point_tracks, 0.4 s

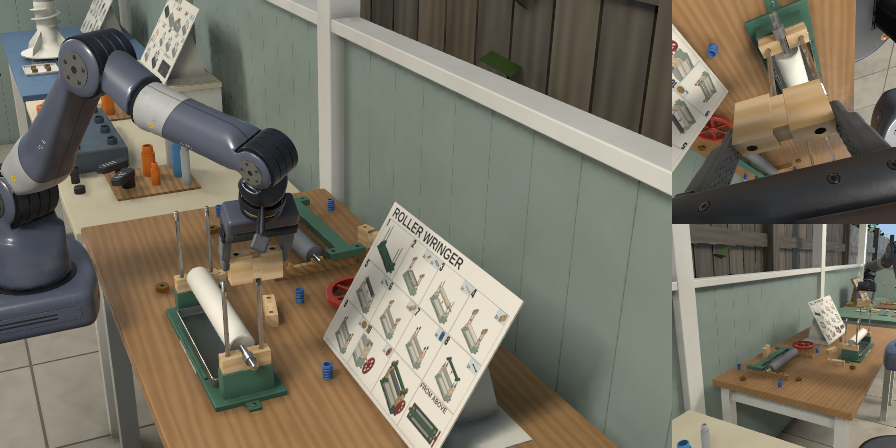R -130 53 1413, -15 65 75, -94 15 -31, 86. Base. Camera 898, -1 -91 -41
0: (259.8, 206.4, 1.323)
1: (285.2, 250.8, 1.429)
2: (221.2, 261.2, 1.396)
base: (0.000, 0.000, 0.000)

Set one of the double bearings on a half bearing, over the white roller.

0: (245.0, 193.1, 1.341)
1: (265.6, 237.9, 1.447)
2: (208.9, 248.1, 1.413)
